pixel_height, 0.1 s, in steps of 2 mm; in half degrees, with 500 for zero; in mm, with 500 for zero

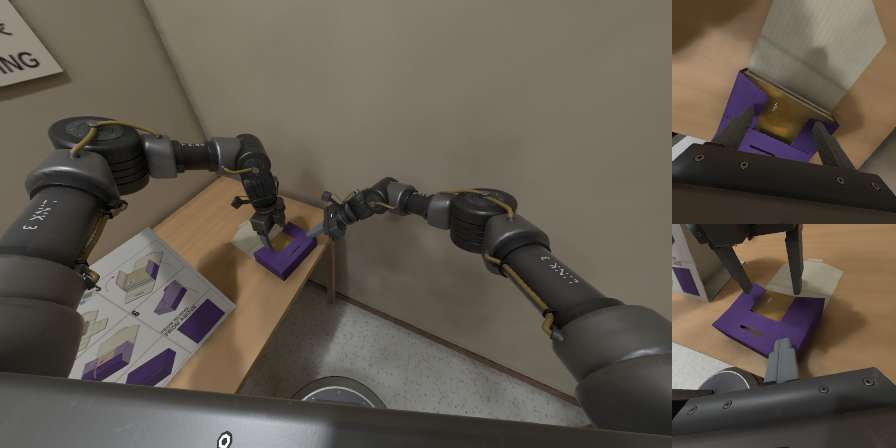R -83 581 462, -80 60 -6, -5 3 100, 0. L -196 569 451, 0 100 -1, 33 1 95, 82. Camera 1464, 0 75 66, 100 0 0

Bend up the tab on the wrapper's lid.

R310235438499500498501 L269230449499479500500
